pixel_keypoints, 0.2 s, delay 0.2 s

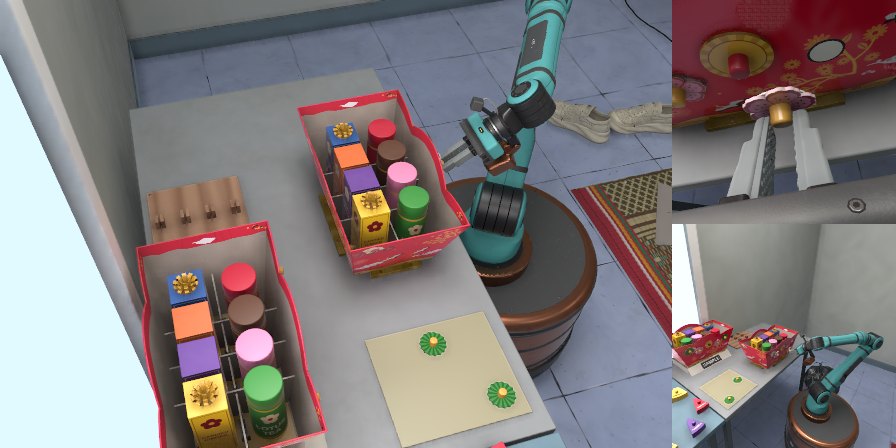R 249 -139 1536, -78 55 30, -28 -74 62, 15. Base. Camera 1188, 1 -64 -77

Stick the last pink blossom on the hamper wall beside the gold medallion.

R642350521601400521596388518 B500500500
